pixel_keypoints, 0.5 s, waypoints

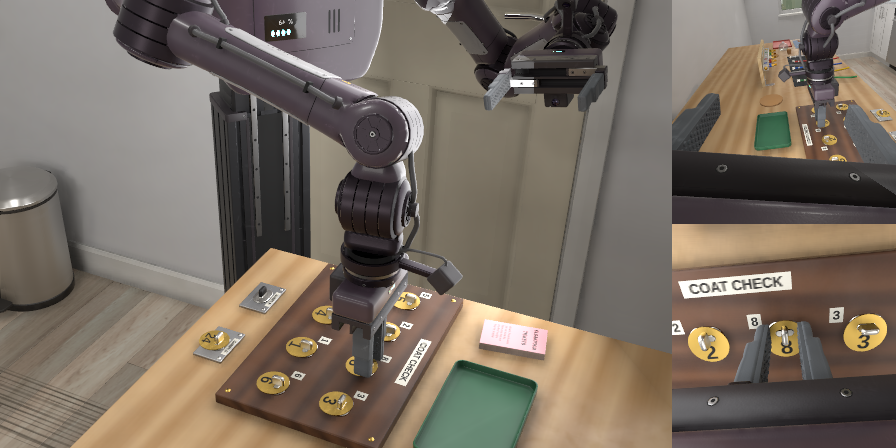R 39 156 984, -1 86 52, -42 46 -78, 23. L 254 -157 1064, -47 51 -72, -86 -8 50, 110. Base. Camera 1518, 1 -86 -51

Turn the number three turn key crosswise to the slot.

R528560471523674474526710469 L723262500649314500749315500 B500500500
